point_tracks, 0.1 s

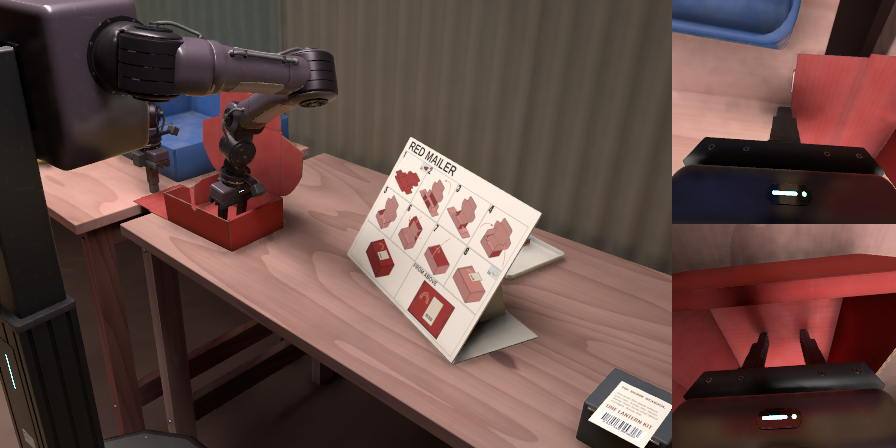R -256 -1 1572, -16 81 56, -66 34 -68, 44. L -499 -98 1769, -1 89 45, 75 31 -58, 0. Base. Camera 724, 1 -89 -45
0: (233.7, 180.6, 1.505)
1: (240.3, 218.1, 1.594)
2: (220.1, 226.9, 1.550)
10: (148.1, 145.9, 1.714)
11: (155.4, 188.2, 1.763)
12: (151.1, 186.2, 1.774)
base: (0.000, 0.000, 0.000)

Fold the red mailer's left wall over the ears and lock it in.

0: (234.0, 184.3, 1.509)
1: (240.5, 221.4, 1.598)
2: (220.3, 230.4, 1.555)
10: (149.1, 144.8, 1.711)
11: (156.6, 187.3, 1.758)
12: (152.2, 185.3, 1.771)
